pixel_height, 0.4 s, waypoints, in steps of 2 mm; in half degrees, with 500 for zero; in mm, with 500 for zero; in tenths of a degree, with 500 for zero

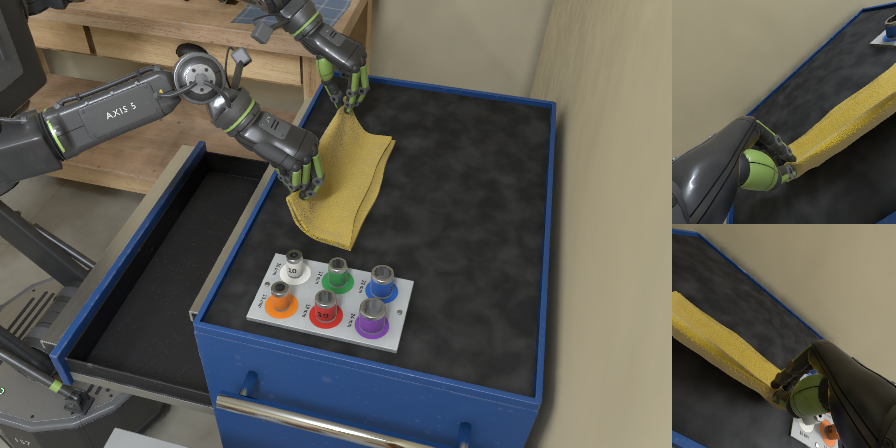R -51 636 735, 14 99 -2, 96 -14 -23, 0, tips 14 38 125, 24 49 125, 6 52 126, -10 43 56, -22 42 51. L 18 634 956, 13 99 -4, -93 13 35, 0, tips 16 -38 125, 23 -52 126, 6 -51 125, -10 -43 56, -22 -42 51. Base. Camera 1674, 0 70 72, 100 0 0

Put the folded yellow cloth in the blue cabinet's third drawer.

R289132567t506536481i493482491m499482489r500500500l501499501 L338052568t504461480i496519492m497517490r500500500l501501500 B500500500
